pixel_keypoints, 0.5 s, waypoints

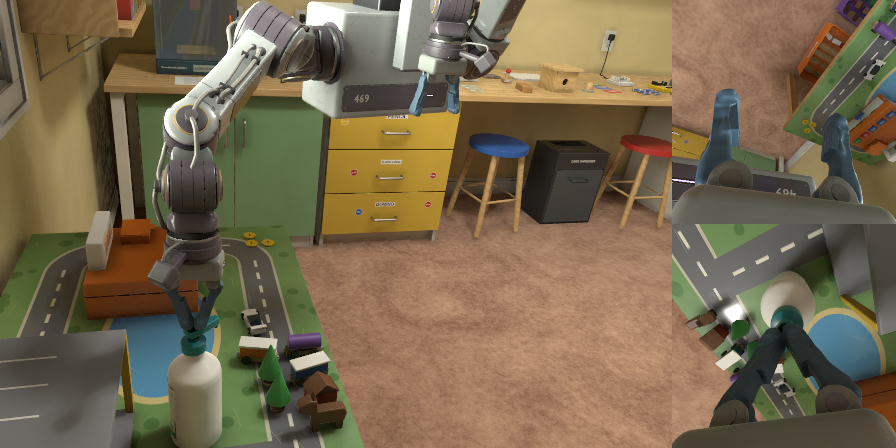R -185 123 711, -7 95 31, -99 -3 -14, 0. L 179 -210 987, -9 89 44, -88 14 -46, 72. Base. Camera 650, 9 -89 -45

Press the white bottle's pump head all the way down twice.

R359520513368647514352647514 L609223502577327502617324502 B500500500
